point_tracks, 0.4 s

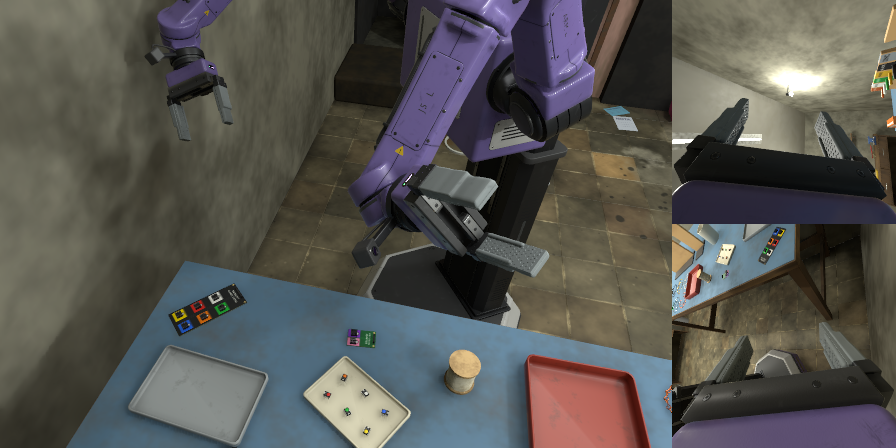R -264 -197 997, 26 96 -5, -91 26 33, 94. L 157 5 457, 45 21 -87, 64 60 48, 94. Camera 675, 1 -72 -69
0: (189.3, 69.0, 1.003)
1: (227.7, 116.0, 0.978)
2: (181.3, 134.5, 1.015)
10: (424.8, 205.0, 0.561)
11: (531.6, 262.8, 0.484)
12: (473.3, 188.6, 0.430)

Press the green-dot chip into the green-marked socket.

0: (189.2, 69.1, 1.002)
1: (227.7, 116.0, 0.978)
2: (181.3, 134.6, 1.015)
10: (371.8, 236.9, 0.633)
11: (431.1, 326.7, 0.589)
12: (393.2, 285.5, 0.509)
